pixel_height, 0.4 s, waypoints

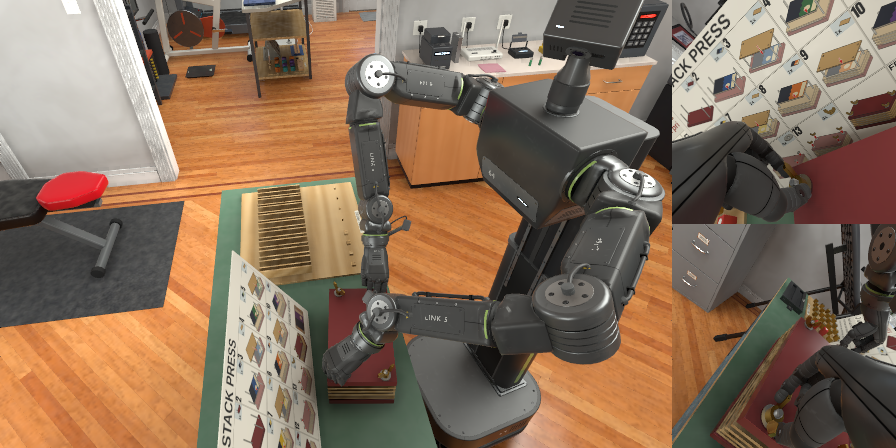R 92 797 631, 0 100 -1, -1 0 -100, 7, tips 2 25 103, 15 52 105, 5 36 62, -8 34 55, -18 33 49. L -6 796 415, 0 100 -1, 94 0 35, 7, tips 22 -27 104, 12 -56 105, 6 -37 56, -8 -35 50, -18 -34 45. Base. Camera 922, -1 68 74, 100 2 0

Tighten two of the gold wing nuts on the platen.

R377286128499461500506t511496501i498505501m500500500r500500500l501500501 L338368127503463501507t491507501i500498500m499500504r500503504l500500502 B500500500
